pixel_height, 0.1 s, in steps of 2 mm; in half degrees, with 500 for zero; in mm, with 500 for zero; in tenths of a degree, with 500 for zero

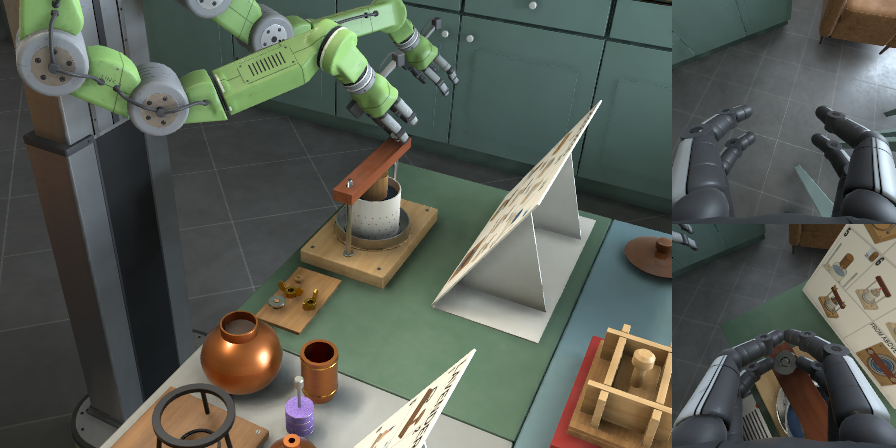R 133 670 1321, 55 76 33, 52 0 -85, 0, tips 18 -6 146, 18 7 146, -18 21 146, -18 -19 146. L 255 748 1728, 55 77 33, 52 0 -85, 69, tips 19 43 147, 18 -43 146, -18 -42 147, -18 43 146. Base. Camera 1676, 0 56 83, 100 -1 0

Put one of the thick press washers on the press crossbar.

R401126503t500498500i500501499m500498500r500502499 L437079464500500500501t500501500i500500500m500500500r500500500 B500500500
